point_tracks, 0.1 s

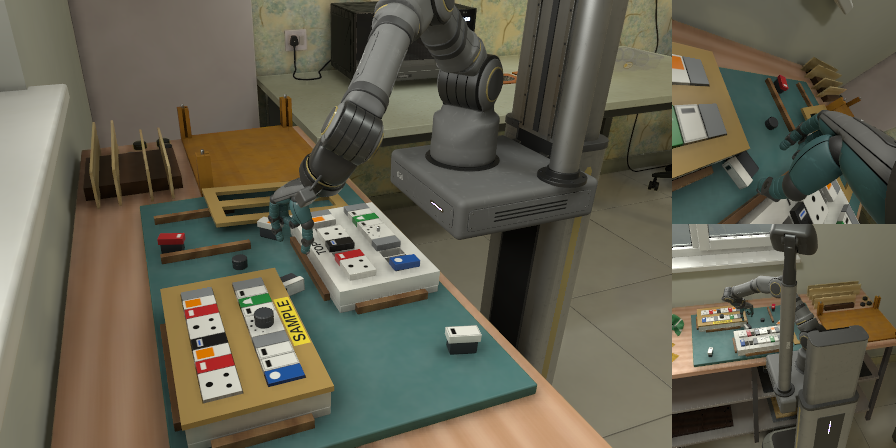R -66 25 854, 0 89 46, -74 -31 60, 27, tips 13 12 105, 13 66 106, 6 36 62. Base. Camera 1321, 0 -89 -46
0: (287.7, 164.8, 0.798)
1: (302.2, 244.8, 0.840)
2: (280.4, 234.5, 0.868)
3: (0.013, 0.012, 0.105)
4: (0.013, 0.066, 0.106)
5: (0.006, 0.036, 0.062)
base: (0.000, 0.000, 0.000)

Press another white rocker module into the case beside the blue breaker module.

0: (282.2, 175.2, 0.803)
1: (295.1, 255.2, 0.843)
2: (277.1, 243.2, 0.875)
4: (0.012, 0.067, 0.106)
